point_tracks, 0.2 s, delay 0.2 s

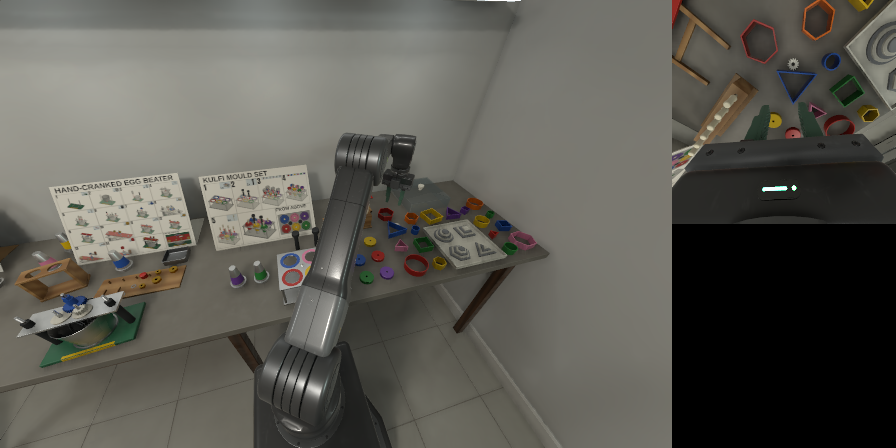R 237 -97 919, 0 77 64, 88 30 -36, 40. Base. Camera 685, 0 -76 -65
0: (398.2, 172.7, 0.842)
1: (385.7, 197.5, 0.930)
2: (400.1, 201.3, 0.909)
base: (0.000, 0.000, 0.000)

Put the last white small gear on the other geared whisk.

0: (404.2, 186.1, 0.909)
1: (392.3, 207.6, 0.999)
2: (405.4, 212.2, 0.974)
